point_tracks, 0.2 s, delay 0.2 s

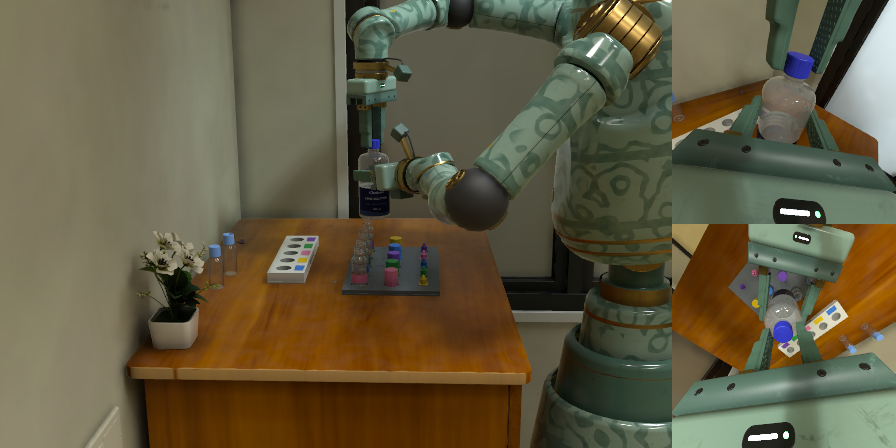R 72 -166 1672, 2 97 24, -57 21 -79, 33. L 74 -101 1690, -50 -7 86, 86 -15 49, 59. Base. Camera 520, -2 -97 -25
0: (370.7, 77.0, 1.643)
1: (378.6, 137.0, 1.693)
2: (364.1, 140.6, 1.651)
10: (406.9, 173.9, 1.587)
11: (388.7, 170.1, 1.709)
12: (355.5, 174.7, 1.671)
base: (0.000, 0.000, 0.000)

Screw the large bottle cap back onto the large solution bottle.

0: (370.2, 76.9, 1.642)
1: (367.0, 136.7, 1.697)
2: (375.7, 140.5, 1.647)
10: (406.9, 173.7, 1.587)
11: (387.6, 170.1, 1.708)
12: (356.6, 174.4, 1.672)
